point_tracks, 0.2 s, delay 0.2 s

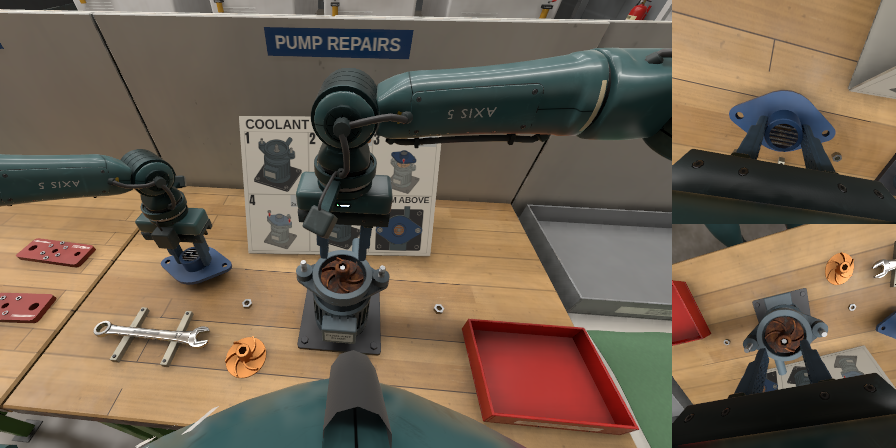R 11 38 429, 0 72 70, -100 -6 6, 45. L -295 70 603, 0 72 69, 100 6 -6, 45. Base. Head 3 45. Camera 530, 0 -71 -70
0: (343.9, 182.4, 0.345)
1: (364.4, 250.2, 0.427)
2: (320.5, 247.4, 0.431)
10: (169.0, 213.6, 0.520)
11: (207.5, 257.7, 0.601)
12: (177.0, 255.7, 0.605)
base: (0.000, 0.000, 0.000)
head: (0.050, 0.780)

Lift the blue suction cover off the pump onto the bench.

0: (344.2, 182.6, 0.345)
1: (364.7, 250.3, 0.427)
2: (320.8, 247.6, 0.431)
10: (169.9, 223.9, 0.543)
11: (204.7, 264.7, 0.625)
12: (179.6, 263.0, 0.628)
head: (0.049, 0.779)
